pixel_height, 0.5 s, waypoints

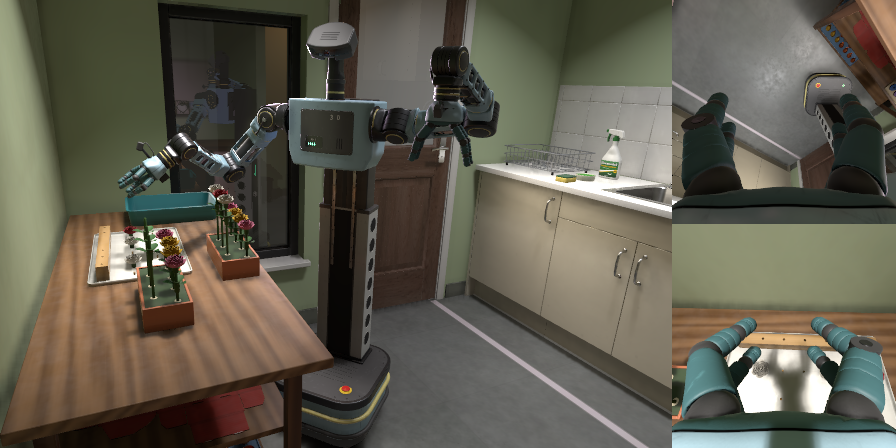R -648 331 1417, -73 56 -39, -46 1 89, 56, tips 19 -36 131, 19 36 131, -19 36 131, -19 -36 131. L 260 159 1112, 0 100 0, -91 0 42, 112, tips 19 66 131, 19 -66 131, -19 -66 131, -19 66 131. Base. Camera 578, 1 29 96, 100 -3 0

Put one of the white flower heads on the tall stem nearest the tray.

R126186248500500500501t500500500i500501500m500500500r500500500 L440157418500500500500 B487465499
